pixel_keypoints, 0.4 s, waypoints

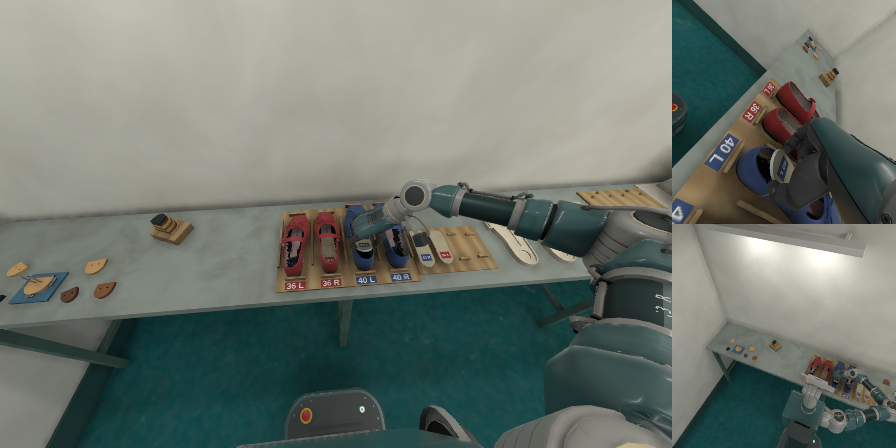R 83 63 648, -1 57 82, -100 5 -5, 26, tips 15 19 124, 15 74 125, 6 46 63, -10 43 56, -22 41 51. Base. Head -5 50. Camera 620, 0 -64 -77

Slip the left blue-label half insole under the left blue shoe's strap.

R533500507532531510522533511t501515497i502485497m500500500r500500500l501499501 B500500500 E500500
